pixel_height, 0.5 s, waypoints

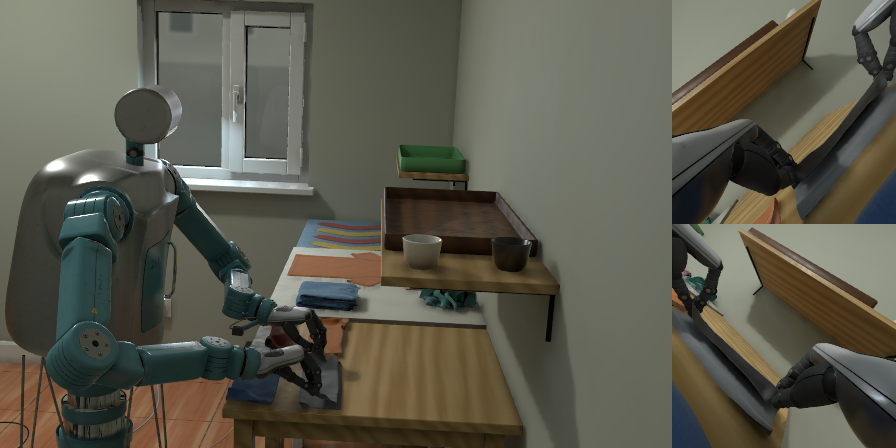R -23 671 1576, 61 77 18, 74 -64 22, 0, tips 14 42 126, 20 50 126, 4 47 126. L -15 672 1798, 62 77 -17, -74 64 21, 0, tips 15 -40 124, 23 -49 125, 5 -45 124. Base. Camera 710, 1 21 98, 100 -4 0

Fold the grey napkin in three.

R309388034501500497500t503525490i499484493m500494496 L315350033499500497500t502481492i496515493m500505497
